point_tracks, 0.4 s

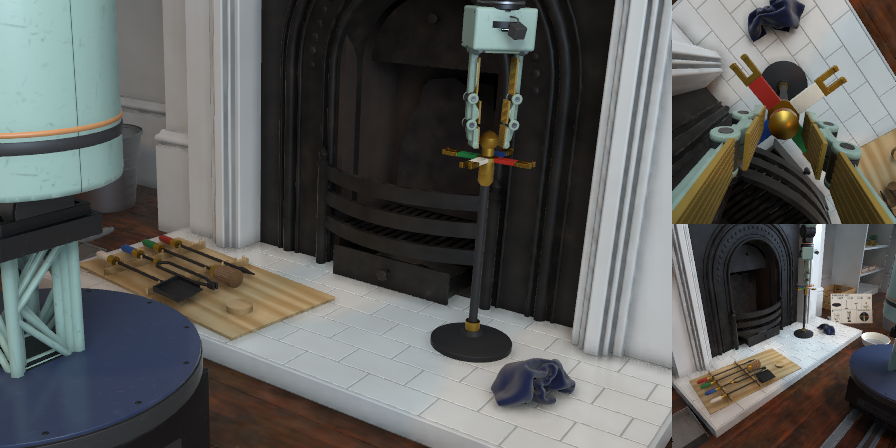R 298 -174 1583, -3 96 29, -99 1 -15, 48. Base. Camera 794, 3 -95 -30
0: (494.0, 71.2, 1.548)
1: (505.2, 133.7, 1.588)
2: (471.5, 133.5, 1.578)
base: (0.000, 0.000, 0.000)

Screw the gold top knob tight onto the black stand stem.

0: (494.4, 70.9, 1.547)
1: (498.4, 131.5, 1.606)
2: (478.7, 135.3, 1.558)
